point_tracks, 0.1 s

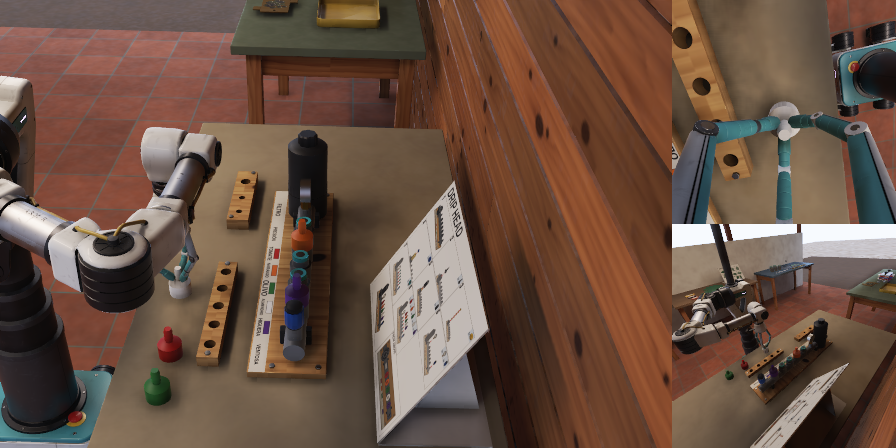R -321 103 1566, -3 82 57, -73 -41 55, 12, tips 0 -12 198, 11 6 199, -11 7 198. Base. Camera 1024, 2 -83 -56
0: (172.3, 225.1, 1.497)
1: (182.6, 276.8, 1.557)
2: (173.1, 269.9, 1.574)
3: (0.000, -0.012, 0.198)
4: (0.011, 0.006, 0.199)
5: (-0.011, 0.007, 0.198)
base: (0.000, 0.000, 0.000)

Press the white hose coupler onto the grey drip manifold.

0: (172.0, 222.2, 1.493)
1: (183.6, 275.2, 1.550)
2: (172.0, 266.8, 1.572)
3: (0.000, 0.008, 0.190)
4: (-0.019, -0.011, 0.183)
5: (0.019, -0.011, 0.184)
